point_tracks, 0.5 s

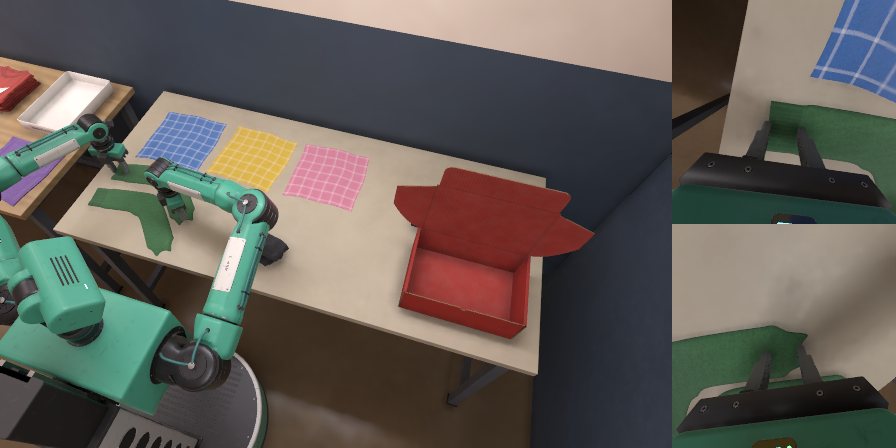R -530 -40 1425, -1 55 83, 46 74 -49, 37. L -796 -200 1528, 0 55 83, 99 11 -7, 38. Base. Camera 2019, 1 -54 -84
0: (169.6, 189.7, 1.325)
1: (178.6, 205.3, 1.439)
2: (183.3, 217.3, 1.411)
10: (104.3, 145.6, 1.428)
11: (126.9, 169.4, 1.526)
12: (111.8, 167.9, 1.530)
base: (0.000, 0.000, 0.000)

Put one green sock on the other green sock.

0: (170.5, 191.2, 1.330)
1: (179.2, 206.5, 1.444)
2: (183.9, 218.6, 1.417)
10: (104.7, 147.1, 1.431)
11: (127.3, 170.7, 1.529)
12: (112.3, 169.1, 1.533)
